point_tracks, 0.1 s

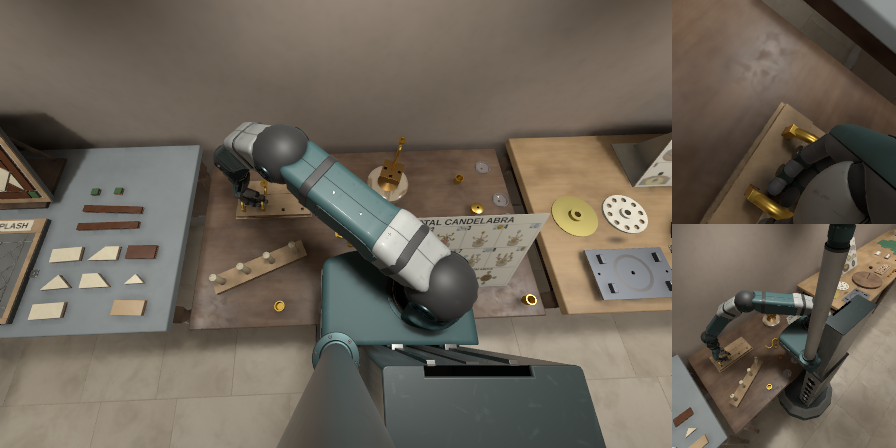R -267 -80 934, 60 36 72, -79 13 60, 21, tips 15 29 124, 24 66 125, 6 65 125. Base. Head 0 69. Camera 898, 0 -36 -93
0: (230.7, 185.3, 0.848)
1: (264.0, 199.7, 0.922)
2: (256.8, 201.7, 0.946)
3: (0.015, 0.029, 0.124)
4: (0.024, 0.066, 0.125)
5: (0.006, 0.065, 0.125)
base: (0.000, 0.000, 0.000)
head: (0.000, 1.200)

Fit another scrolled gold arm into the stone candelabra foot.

0: (230.7, 185.4, 0.849)
1: (263.3, 200.0, 0.925)
2: (257.5, 201.7, 0.945)
3: (0.015, 0.034, 0.124)
4: (0.024, 0.062, 0.125)
5: (0.006, 0.060, 0.125)
head: (0.000, 1.198)
